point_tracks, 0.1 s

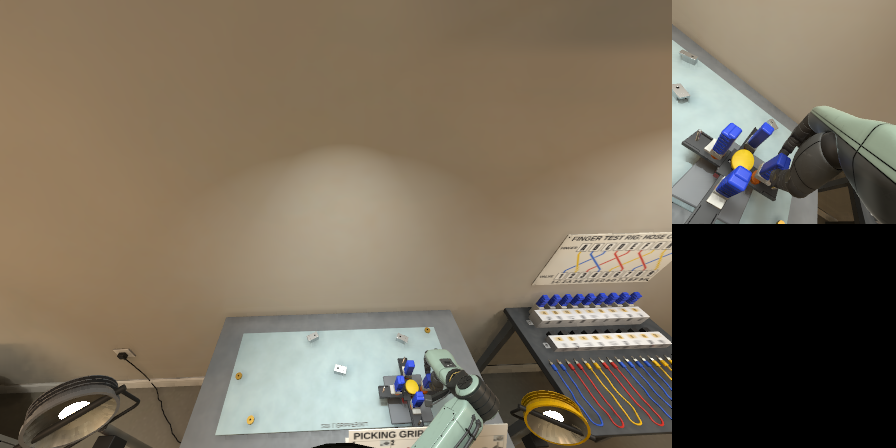R 311 504 798, 4 79 62, -2 -62 79, 11, tips 20 34 149, 22 74 150, 8 54 76, -13 52 68. Base. Camera 1070, 0 -80 -60
0: (437.7, 360.4, 0.724)
1: (431.1, 381.6, 0.785)
2: (428.1, 371.2, 0.810)
3: (0.020, 0.034, 0.149)
4: (0.022, 0.074, 0.150)
5: (0.008, 0.054, 0.076)
6: (-0.013, 0.052, 0.068)
base: (0.000, 0.000, 0.000)

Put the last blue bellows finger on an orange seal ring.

0: (437.3, 361.2, 0.727)
1: (430.3, 380.4, 0.793)
2: (428.2, 373.7, 0.809)
3: (0.022, 0.051, 0.144)
4: (0.024, 0.055, 0.144)
